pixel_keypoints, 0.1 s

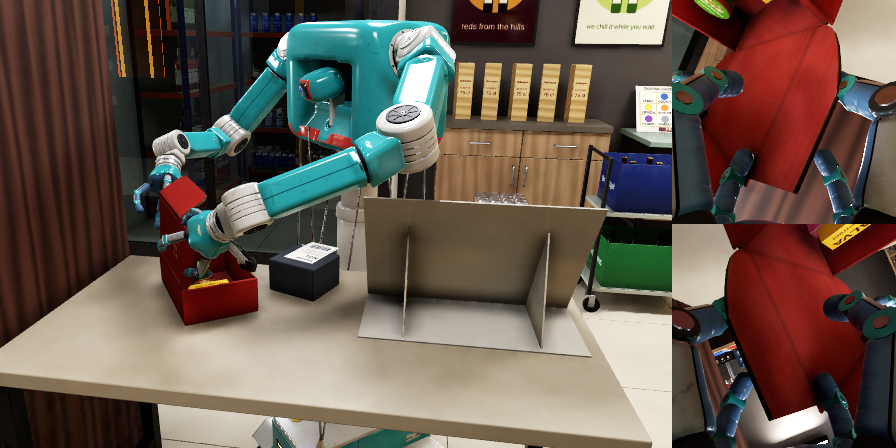R -392 -27 1259, 7 77 -63, 38 -61 -70, 75, tips 0 -44 123, 44 0 124, 0 44 123, -44 0 123. L -276 45 1042, -64 32 70, 15 94 -30, 75, tips 0 44 123, 44 0 123, 0 -44 123, -44 0 123. Base. Camera 535, 1 -95 -31

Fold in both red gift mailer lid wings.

R340428502331506507329464498t500500500i500500500m500500500r500500500 L392505517363574514349502503t500500500i500500500m500500500r500500500 B500500500
